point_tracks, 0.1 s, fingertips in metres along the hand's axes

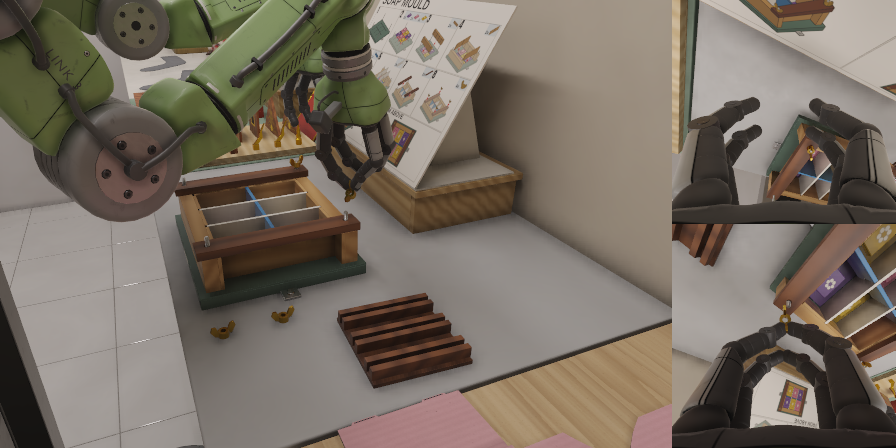R 31 -69 722, 11 77 63, -90 -20 40, 0, tips 18 -3 146, 18 9 146, -18 4 145, -18 -6 145. L -41 -194 981, 1 89 45, 70 32 -64, 54, tips 19 35 146, 18 -35 146, -18 -35 147, -18 35 146. Base. Camera 407, -1 -89 -45
0: (349.3, 92.8, 0.647)
1: (363.9, 174.2, 0.718)
2: (350.7, 171.9, 0.726)
3 thumb: (0.018, -0.003, 0.146)
4 index: (0.018, 0.009, 0.146)
5 middle: (-0.018, 0.004, 0.145)
6 ring: (-0.018, -0.006, 0.145)
10: (311.5, 53.9, 0.927)
11: (326.8, 123.9, 0.957)
12: (300.3, 116.3, 1.005)
13 thumb: (0.019, 0.035, 0.146)
14 index: (0.018, -0.035, 0.146)
15 middle: (-0.018, -0.035, 0.147)
16 ring: (-0.018, 0.035, 0.146)
base: (0.000, 0.000, 0.000)

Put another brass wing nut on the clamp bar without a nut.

0: (347.9, 96.6, 0.644)
1: (363.9, 176.1, 0.719)
2: (350.7, 173.7, 0.727)
3 thumb: (0.018, 0.017, 0.133)
4 index: (0.018, -0.022, 0.128)
5 middle: (-0.018, -0.025, 0.127)
6 ring: (-0.018, 0.022, 0.128)
10: (311.7, 54.0, 0.927)
11: (327.0, 124.1, 0.957)
12: (300.3, 116.3, 1.005)
15 middle: (-0.018, -0.036, 0.147)
16 ring: (-0.018, 0.036, 0.146)
